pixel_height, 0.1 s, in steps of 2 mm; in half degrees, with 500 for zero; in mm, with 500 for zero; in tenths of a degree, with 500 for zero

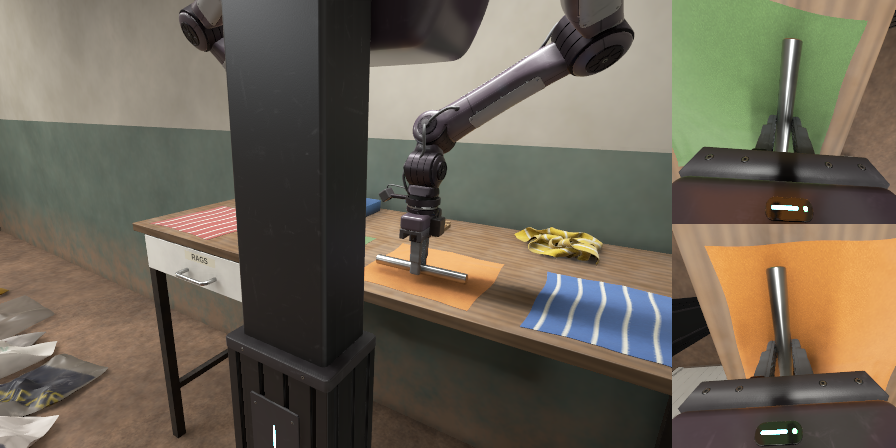R 177 323 781, 0 100 0, 56 0 83, 22. L -106 324 971, 0 100 0, -56 0 -83, 22. Base. Camera 1202, 0 28 96, 100 0 0

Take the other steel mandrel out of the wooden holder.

R418268437500500500478 L294239437500500500478 B500500500
